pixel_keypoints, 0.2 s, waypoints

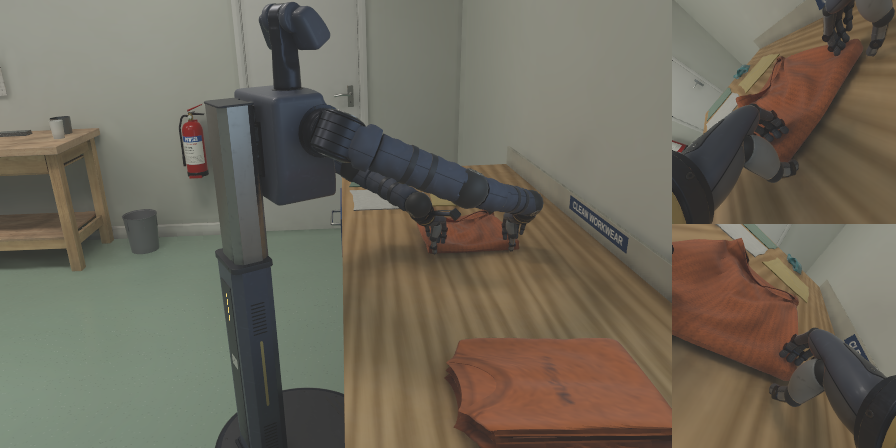R 538 54 1708, 6 85 52, 7 -52 85, 46, tips 15 16 124, 21 77 125, 4 77 125, -12 78 122, -28 80 109. L 318 65 1710, 13 86 49, -46 49 -74, 46, tips 15 -16 124, 21 -77 125, 4 -77 125, -13 -77 122, -28 -79 110. Base. Camera 1490, -4 -94 -34

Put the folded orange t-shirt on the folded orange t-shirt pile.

R674479502673538499668518504t500500500i500500500m500500500r500500500l500500500 L599483501596543499604524503t500500500i500500500m500500500r500500500l500500500 B500500500
